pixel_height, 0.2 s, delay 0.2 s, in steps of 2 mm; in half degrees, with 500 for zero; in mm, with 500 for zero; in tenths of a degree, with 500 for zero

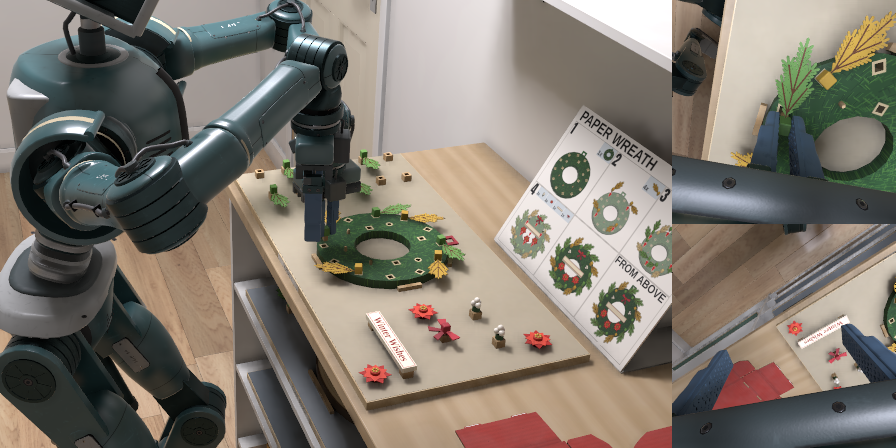R -10 629 1135, 0 100 0, 0 0 100, 110. L 9 867 1500, 0 100 0, 90 0 43, 12. Base. Camera 1778, 2 50 87, 100 -3 0

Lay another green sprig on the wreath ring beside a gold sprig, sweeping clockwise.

R313208575 L325229453500501500499
